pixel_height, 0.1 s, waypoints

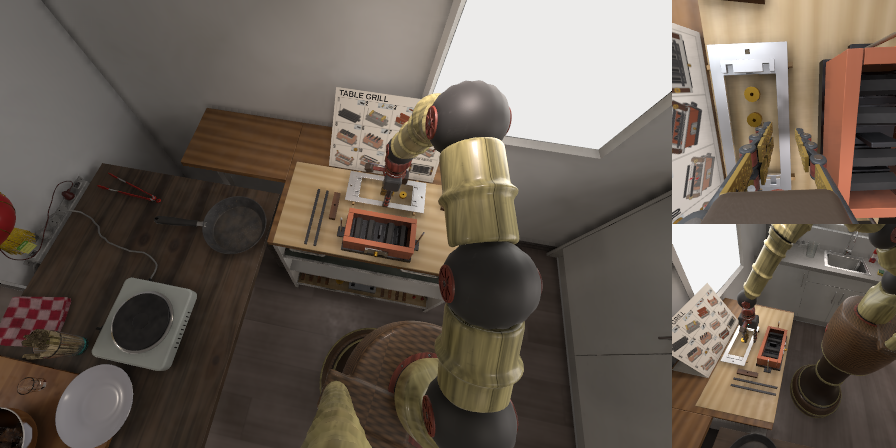R 183 970 536, 0 100 0, -19 0 -98, 35. Base. Camera 1045, 0 91 41, 100 0 0

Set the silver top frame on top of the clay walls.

R385199055500500500500 B500501500
